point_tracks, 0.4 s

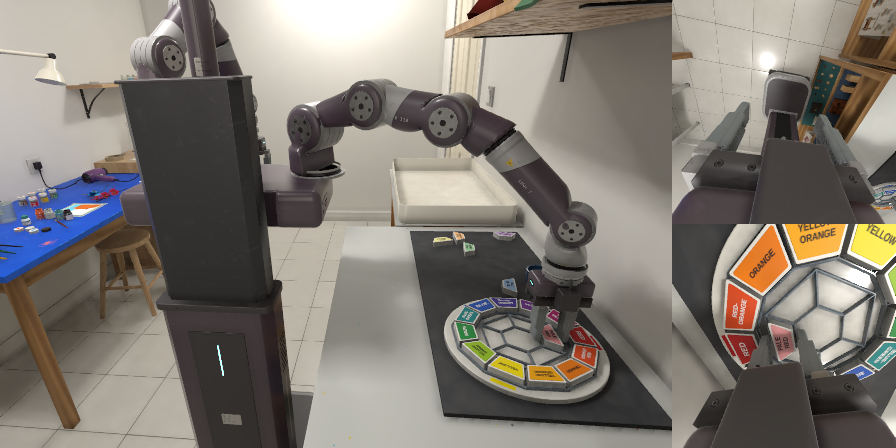R 406 205 725, 3 92 39, -99 -1 12, 38. L -269 -155 1231, 4 92 38, 99 1 -11, 94. Base. Camera 1342, -4 -92 -38
0: (560.4, 276.3, 0.678)
1: (564.2, 331.6, 0.722)
2: (532.1, 330.2, 0.728)
10: (247.3, 137.7, 1.185)
11: (269.1, 175.1, 1.225)
12: (234.9, 175.2, 1.238)
base: (0.000, 0.000, 0.000)

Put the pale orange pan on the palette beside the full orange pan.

0: (561.3, 260.4, 0.675)
1: (564.9, 317.3, 0.717)
2: (532.6, 315.9, 0.724)
10: (247.3, 137.7, 1.185)
11: (269.0, 175.1, 1.225)
12: (234.9, 175.2, 1.238)
